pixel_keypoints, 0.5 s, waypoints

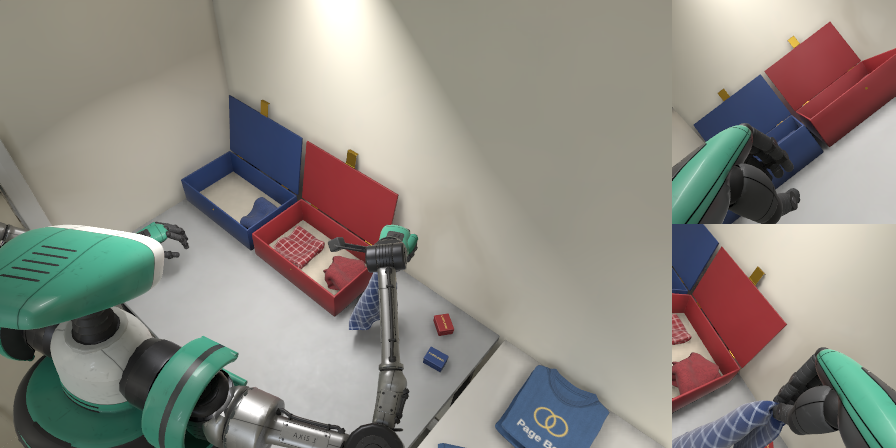R 117 76 1158, 6 54 84, 28 -82 50, 0, tips 13 41 125, 17 51 126, 4 48 126, -12 47 122, -27 49 109. L -436 71 1452, 47 36 80, -66 74 5, 20, tips 15 -29 124, 21 -64 126, 4 -65 125, -13 -65 122, -28 -66 109. Base. Camera 1205, -1 -69 -73

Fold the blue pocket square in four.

R533499457531549461533538462t505525489i502484494m501493497r500501500l500500500 L311514500338546500350526500t500500501i500500500m500500499r500500500l500500500
